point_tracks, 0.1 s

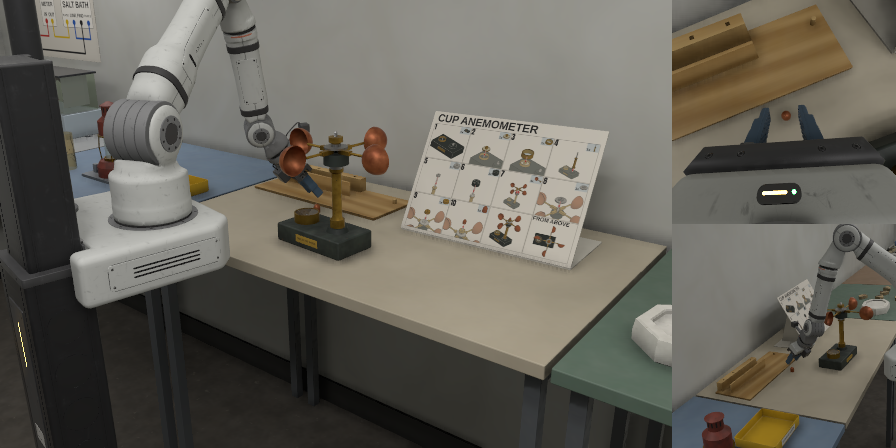R -60 -89 1800, 56 62 55, 49 28 -82, 40. Base. Camera 594, -2 -94 -34
0: (284.1, 157.4, 1.734)
1: (306.6, 185.8, 1.824)
2: (317.4, 191.4, 1.775)
base: (0.000, 0.000, 0.000)

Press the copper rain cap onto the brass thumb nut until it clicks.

0: (284.2, 157.2, 1.733)
1: (306.7, 185.6, 1.824)
2: (317.5, 191.3, 1.775)
